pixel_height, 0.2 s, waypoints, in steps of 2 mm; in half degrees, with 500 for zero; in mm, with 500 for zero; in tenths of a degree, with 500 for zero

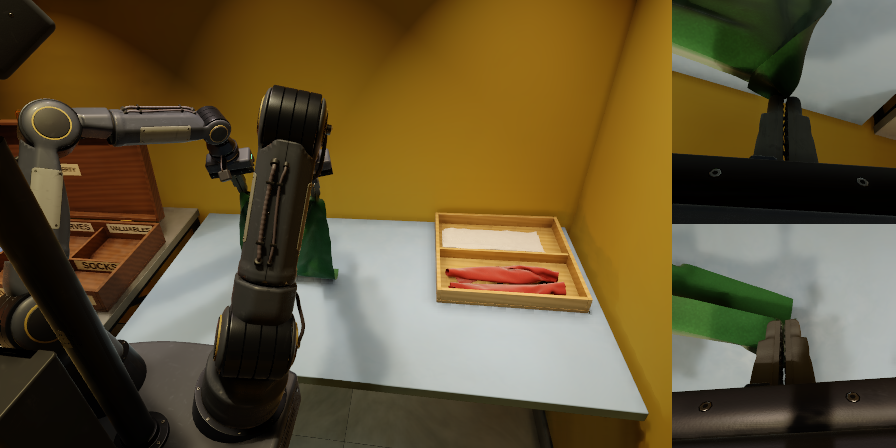R -92 549 972, 7 93 36, 99 -11 9, 2. L -290 550 1016, 7 93 37, -100 8 -4, 1. Base. Camera 1634, -4 56 83, 100 7 0

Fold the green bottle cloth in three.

R313200532498497499498 L240196532498499500499
